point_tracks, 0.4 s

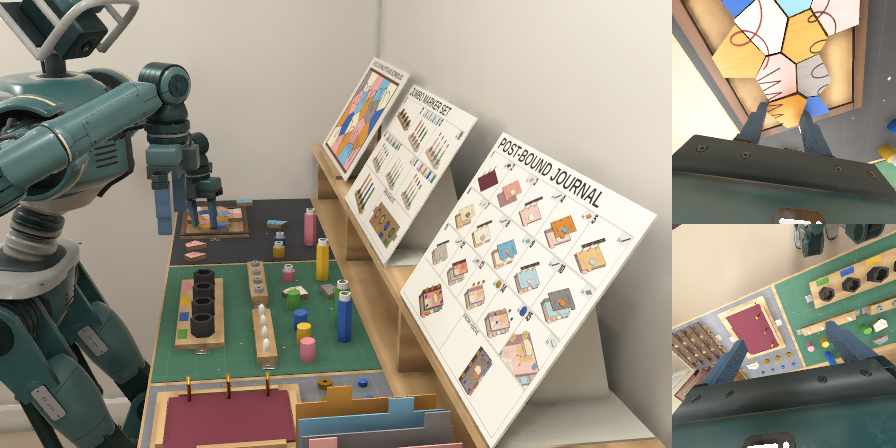R -261 -14 1177, -1 95 31, -1 -31 95, 110. L -350 -4 1959, 8 96 28, 92 3 -38, 46. Base. Camera 652, 2 -95 -31
0: (167.2, 140.3, 1.140)
1: (163.4, 227.1, 1.115)
2: (179.5, 202.7, 1.239)
10: (197.4, 177.7, 1.926)
11: (214.1, 222.0, 1.947)
12: (192.9, 221.3, 1.972)
base: (0.000, 0.000, 0.000)

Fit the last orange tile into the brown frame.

0: (167.0, 140.2, 1.140)
1: (163.2, 227.0, 1.116)
2: (179.4, 202.6, 1.239)
10: (196.9, 178.0, 1.926)
11: (216.5, 222.2, 1.944)
12: (190.6, 221.5, 1.975)
